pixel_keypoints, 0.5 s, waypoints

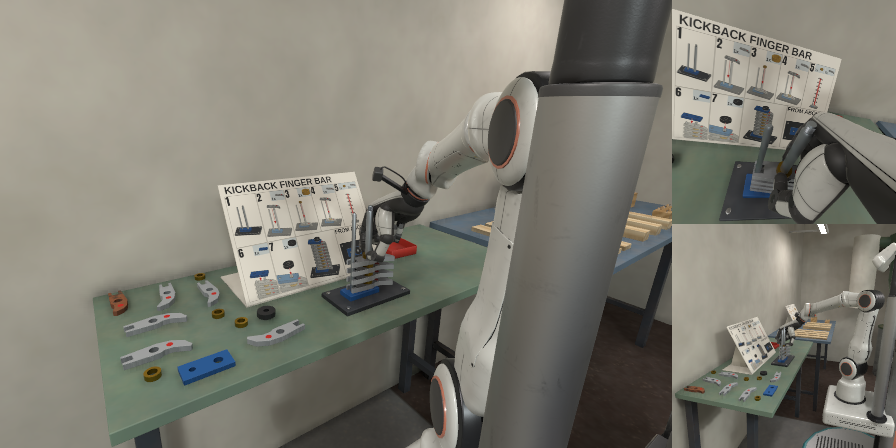R 77 83 902, -30 94 18, -24 -25 94, 11, tips 26 44 155, 25 87 156, 9 65 89, -15 61 79, -31 59 72. Base. Camera 451, 2 -95 -30

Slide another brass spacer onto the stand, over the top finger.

R547478501534551495528543505t499492501i500509500m500499502r500499502l500499502 B500500500
